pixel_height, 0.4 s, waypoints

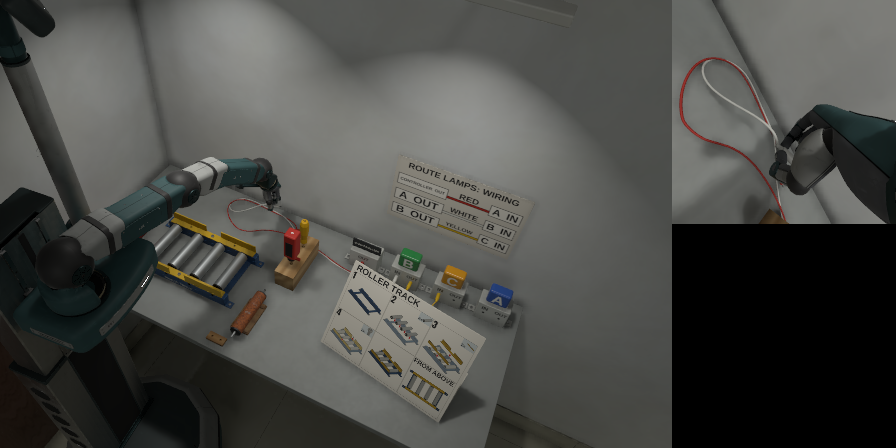R -124 1368 1319, 13 95 -28, 20 25 95, 0, tips 19 36 106, 19 56 108, 7 45 63. Base. Camera 1473, 5 73 68, 100 -7 0

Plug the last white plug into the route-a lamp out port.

R274208105500500500500t502512494i503488492m500500500 B582500500
